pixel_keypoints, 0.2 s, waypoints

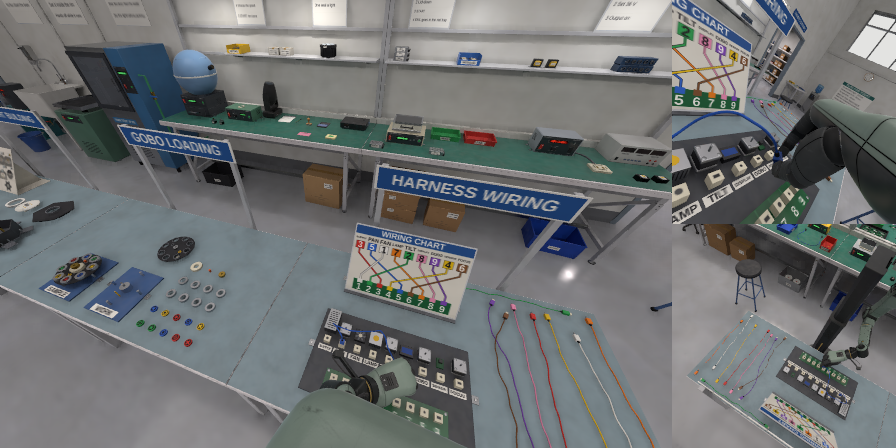R 190 443 694, 37 54 76, 89 -45 -11, 1, tips 19 42 149, 21 72 150, 9 54 76, -14 51 68. Base. Head -68 42. Camera 1740, 0 -74 -67

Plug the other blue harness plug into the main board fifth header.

R556724492561726497564724498t503516495i502484495m500500500r500499501 E500500
